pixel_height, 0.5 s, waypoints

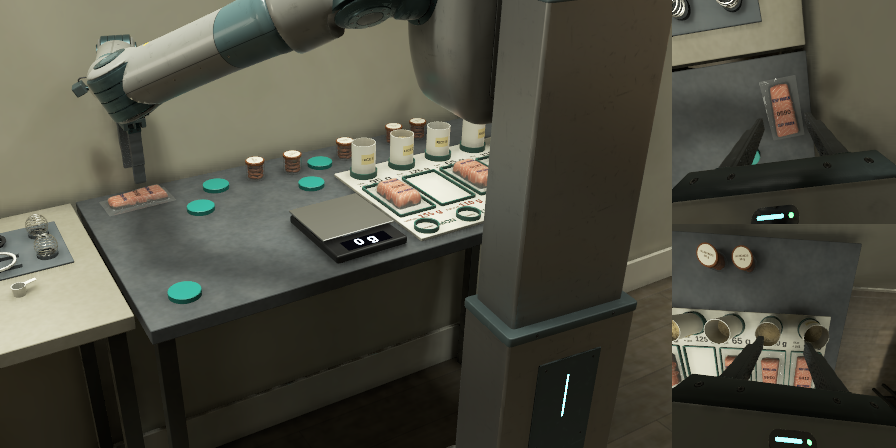R 367 625 1826, 0 100 0, 92 0 40, 75. L -444 683 1552, -1 100 4, -48 -4 88, 76. Base. Camera 761, -1 47 88, 100 1 0

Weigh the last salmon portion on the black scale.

R489097136500500501500 L134176059500500501500 B500501500
